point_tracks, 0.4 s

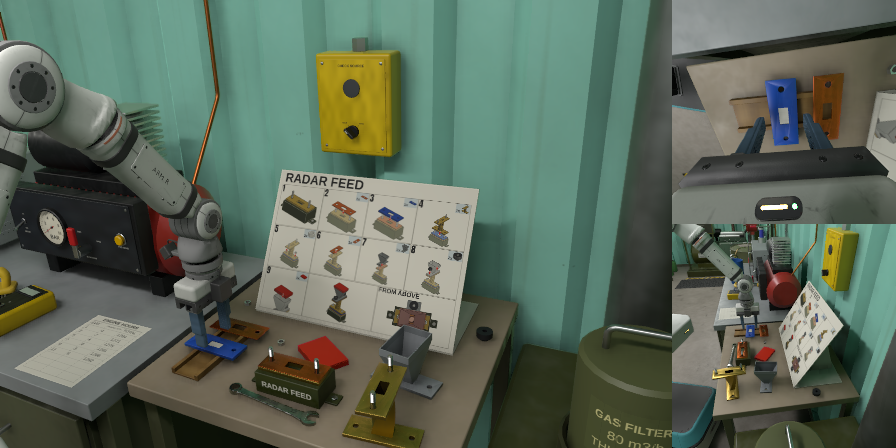R -225 196 1051, 5 92 38, 48 -36 80, 54. Camera 612, -5 -93 -38
0: (203.4, 271.7, 1.005)
1: (198.9, 340.5, 1.021)
2: (225.4, 319.9, 1.080)

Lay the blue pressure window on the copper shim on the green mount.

0: (205.4, 282.8, 1.014)
1: (200.8, 350.8, 1.030)
2: (227.2, 329.9, 1.089)
